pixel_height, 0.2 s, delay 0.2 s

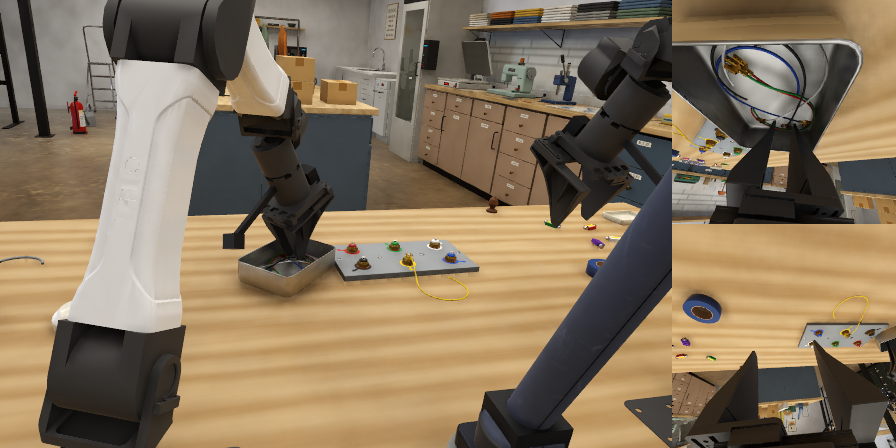R 366 207 645, -24 88 41, -85 1 -52, 73. L -50 316 698, 33 88 35, -73 1 69, 22. Camera 338, 2 35 94, 100 -6 0

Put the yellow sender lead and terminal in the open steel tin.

R573215131500500500500 L307220082503486500503
